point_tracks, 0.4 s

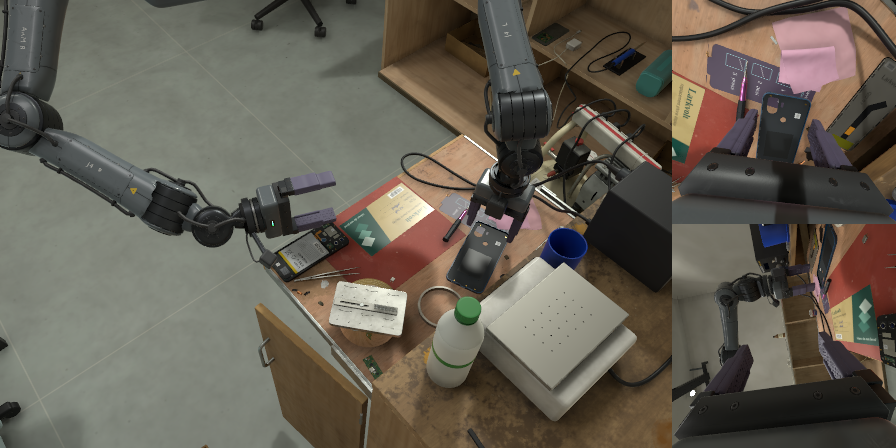R -15 -46 1031, 96 -24 17, 1 60 80, 92. L 303 3 1116, 1 59 80, 86 40 -30, 71. Camera 1696, -1 -60 -80
0: (261.5, 213.1, 1.011)
1: (326.2, 176.6, 0.986)
2: (327.4, 216.2, 1.076)
10: (505.3, 184.6, 1.020)
11: (513.5, 234.1, 1.102)
12: (469.1, 215.3, 1.130)

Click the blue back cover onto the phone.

0: (261.7, 212.7, 1.012)
1: (326.3, 176.3, 0.987)
2: (327.5, 215.8, 1.077)
10: (505.4, 184.7, 1.021)
11: (518.0, 235.8, 1.101)
12: (465.9, 214.2, 1.133)
